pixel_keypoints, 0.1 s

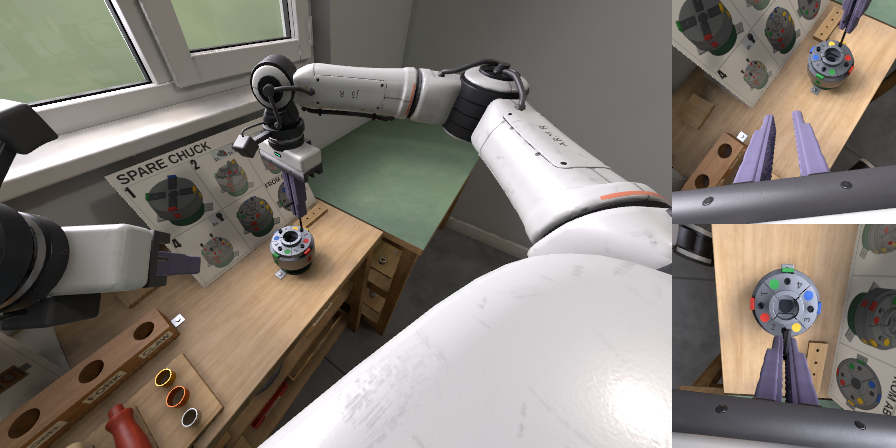R -86 -32 521, 1 69 72, -74 -48 47, 5. L -218 58 313, -4 20 98, 100 -5 5, 23. Base. Camera 506, 0 -70 -71

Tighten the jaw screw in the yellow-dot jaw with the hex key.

R454410499466478508458477491 L256557501 B500500500
